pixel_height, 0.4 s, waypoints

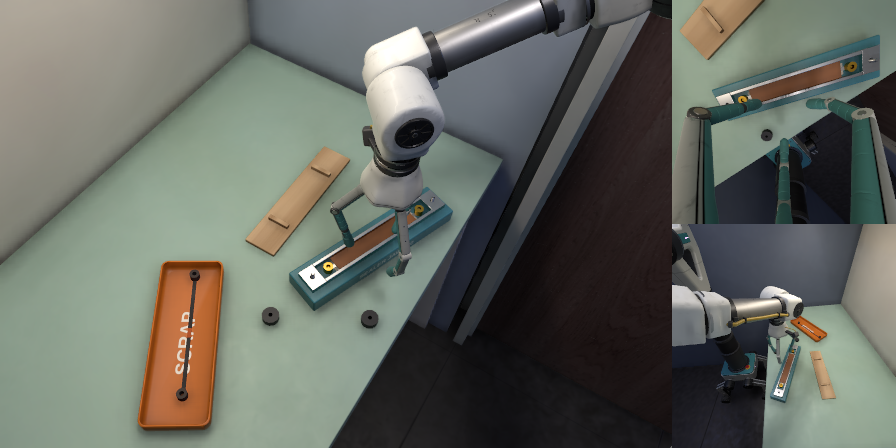R 108 793 518, 0 100 0, 99 0 -16, 77, tips 0 -45 200, 39 23 200, -39 23 200. Base. Camera 881, 4 82 58, 100 -5 0

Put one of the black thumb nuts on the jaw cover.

R375277089500385500499t500500500i500499500m500500500 B500500500
